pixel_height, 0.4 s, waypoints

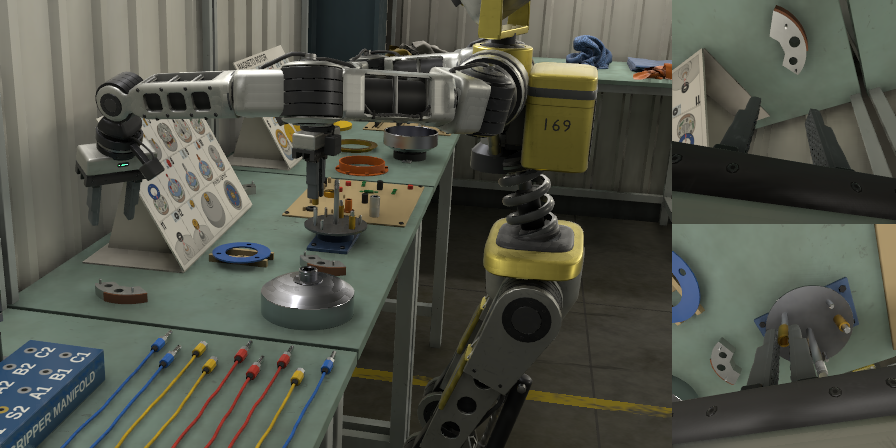R -27 461 1626, 0 100 0, 43 0 90, 12. L -344 423 1332, -19 94 28, -81 0 -58, 48. Base. Camera 560, 1 31 95, 100 -3 0

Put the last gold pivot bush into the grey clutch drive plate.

R315192096500500500488 L111212137 B500500500
